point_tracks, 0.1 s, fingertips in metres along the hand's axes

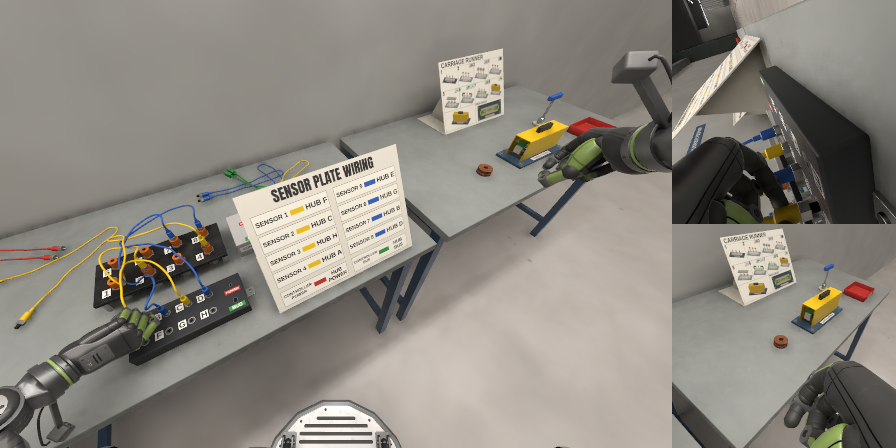R 361 -87 454, -37 37 85, 63 -57 52, 11, tips 17 29 106, 17 65 108, 6 44 74, -10 40 66, -22 39 60. L -437 201 572, -23 -39 89, -97 19 -16, 2, tips 17 -35 106, 19 -57 108, 7 -45 62, -10 -43 56, -22 -42 51. Base. Head 0 48. Camera 620, 0 -67 -74
0: (631.1, 126.7, 0.351)
1: (537.5, 177.8, 0.446)
2: (541.3, 169.7, 0.462)
3 thumb: (0.017, 0.029, 0.106)
4 index: (0.017, 0.065, 0.108)
5 middle: (0.006, 0.044, 0.074)
6 ring: (-0.010, 0.040, 0.066)
7 little: (-0.022, 0.039, 0.060)
10: (108.3, 359.7, 0.465)
11: (133.4, 314.4, 0.570)
12: (143.9, 312.1, 0.574)
13 thumb: (0.017, -0.035, 0.106)
14 index: (0.019, -0.057, 0.108)
15 middle: (0.007, -0.045, 0.062)
16 ring: (-0.010, -0.043, 0.056)
17 little: (-0.022, -0.042, 0.051)
base: (0.000, 0.000, 0.000)
head: (0.000, 0.839)

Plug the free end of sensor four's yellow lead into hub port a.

0: (630.9, 126.6, 0.351)
1: (537.3, 177.8, 0.446)
2: (541.1, 169.7, 0.462)
7 little: (-0.021, 0.039, 0.059)
10: (109.0, 360.3, 0.466)
11: (134.2, 315.1, 0.572)
12: (144.1, 312.9, 0.575)
13 thumb: (0.019, -0.050, 0.097)
14 index: (0.022, -0.042, 0.099)
head: (-0.001, 0.837)
